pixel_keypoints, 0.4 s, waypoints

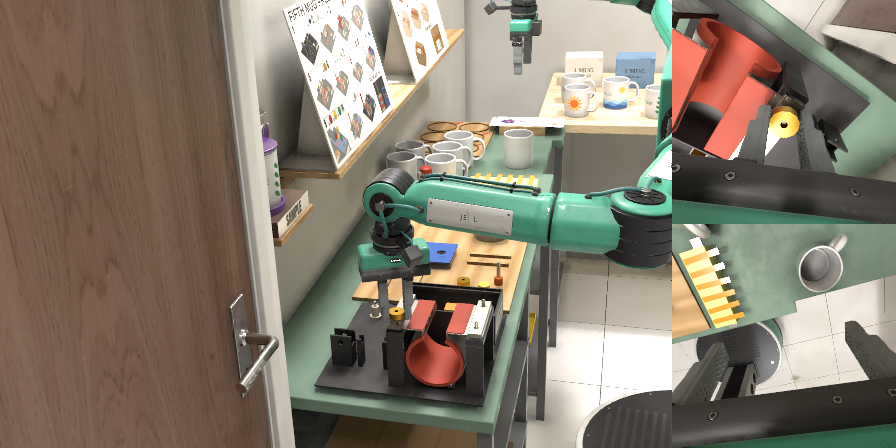R 489 -418 2266, 7 92 39, 38 -39 84, 110. L 100 146 1432, 8 91 40, -99 11 -7, 25. Base. Camera 849, -7 -92 -39

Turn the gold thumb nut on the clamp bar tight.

R685192500679270500689252500 L556532500556626506563632494 B500499500
